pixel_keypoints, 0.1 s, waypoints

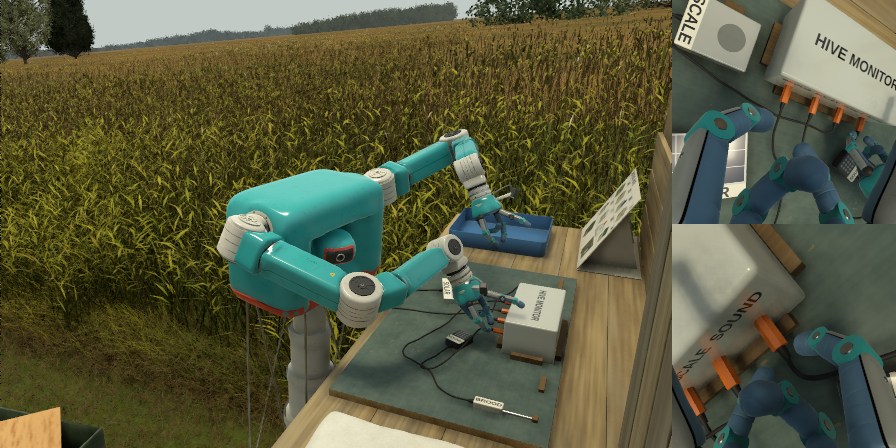R 378 247 1440, 52 85 5, -75 43 51, 66, tips 0 -97 106, 19 0 124, 0 -17 79, -19 0 123. L 446 45 1590, 37 93 -7, 60 -29 -74, 67, tips 0 98 106, 18 0 123, 0 17 79, -19 0 123. Base. Camera 783, 0 -94 -33

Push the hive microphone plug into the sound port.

R614550495653602497625620494t500499499i501500500m500500500r500500500 L644462500675515498647530502t500500500i501500500m500500500r499500500 B500500500
